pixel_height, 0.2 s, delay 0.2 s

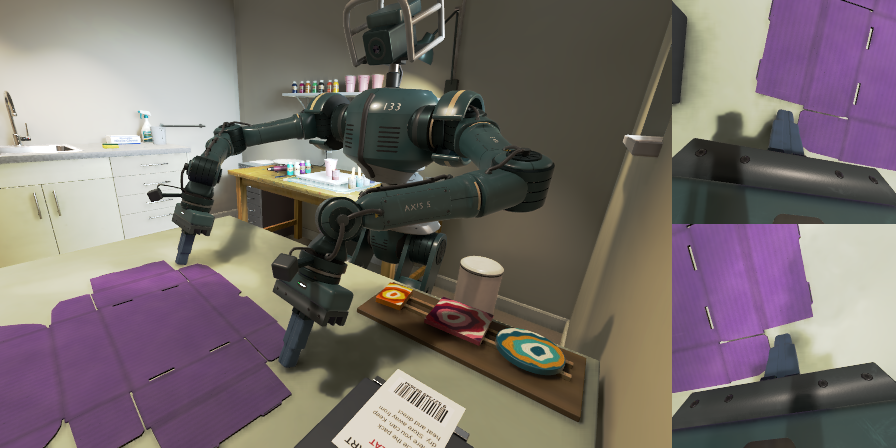R -344 327 664, -24 94 -25, -69 1 72, 0. L -53 327 364, -30 91 -30, -70 0 72, 0. Base. Camera 342, 1 32 95, 100 -4 0

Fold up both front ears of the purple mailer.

R183259015501500499501 L285350015501500499501 B500500500
